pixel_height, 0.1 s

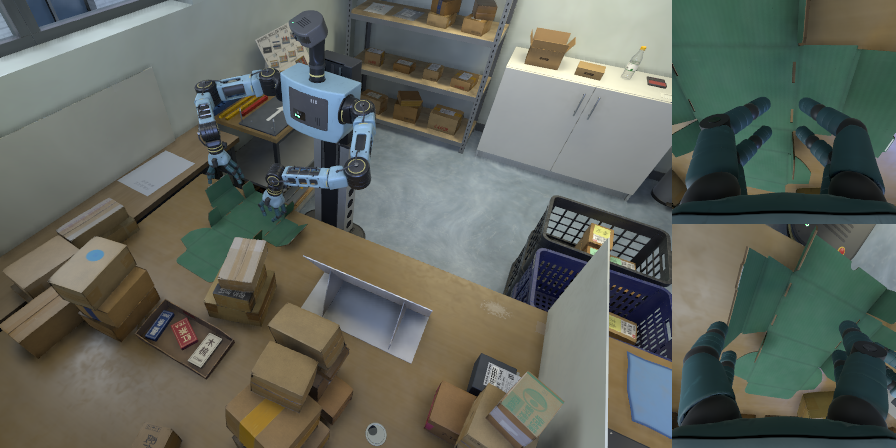R -431 1018 1240, 12 99 -6, 99 -12 -10, 112, tips 19 -66 131, 19 66 131, -19 66 131, -19 -65 131. L -233 1103 1121, -17 98 7, 83 18 -53, 28, tips 18 23 131, 19 -22 131, -19 -22 131, -19 22 131. Base. Camera 1186, 2 72 70, 100 -3 0

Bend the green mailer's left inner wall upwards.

R231180166498474505500t500500500i500500500m500500500r500499500 L276211111504500501499t500500500i500500500m500500500r500500500 B500500500
